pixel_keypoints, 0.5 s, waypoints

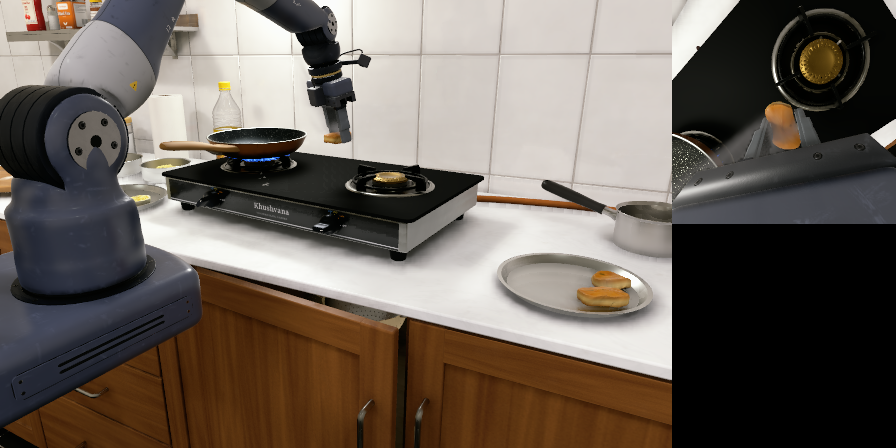R 9 -190 1117, 22 87 44, 52 28 -81, 34. Base. Camera 1242, -1 -95 -33

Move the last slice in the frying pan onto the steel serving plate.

R544302428552388427562394425 B500500500
